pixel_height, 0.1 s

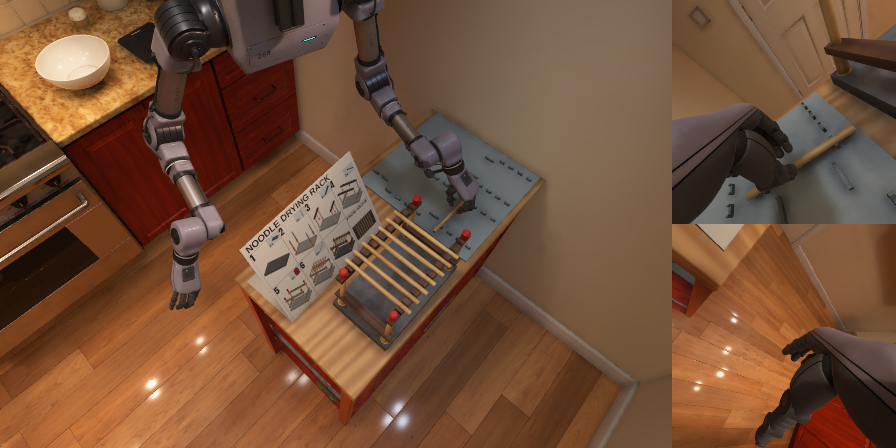R -445 1158 480, -60 79 13, 36 41 -84, 96, tips 15 -12 123, 26 105 124, 5 106 125, -16 106 122, -40 102 103. L 388 1147 744, 0 100 0, -72 0 70, 17, tips 15 -31 124, 22 -63 126, 5 -63 126, -11 -40 66, -27 -38 59. Base. Camera 1204, 0 86 51, 100 0 0

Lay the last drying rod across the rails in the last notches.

R181283046 L454207046501499500501t500500500i500500500m500501500r500500500l500500499 B500500500
